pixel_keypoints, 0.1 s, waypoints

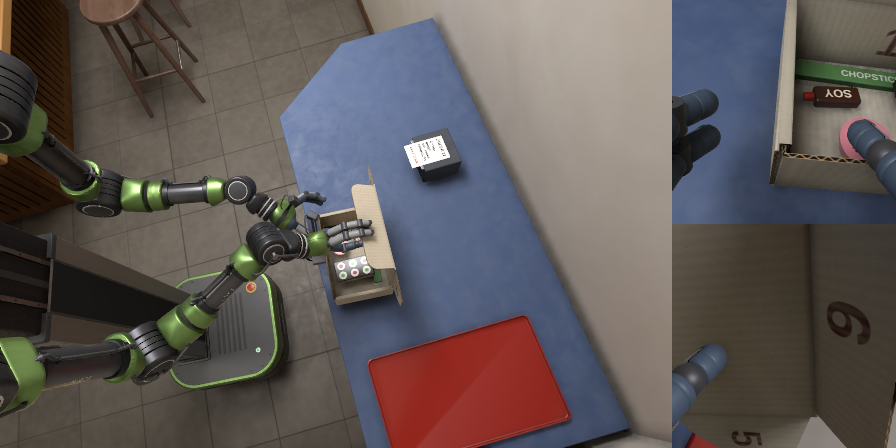R 68 31 972, 98 -17 8, 2 -36 -93, 83, tips 0 -43 145, 12 56 145, -12 56 145. L -38 -23 1144, 88 1 47, 19 91 -38, 76, tips 0 47 146, 12 -46 147, -12 -46 147. Base. Camera 1137, -9 -34 -93

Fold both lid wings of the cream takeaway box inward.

R479539535526534524528517547t500503500i500487501m500487501 L446485504489509507484467503t500499499i500500500m500500500 B500500500
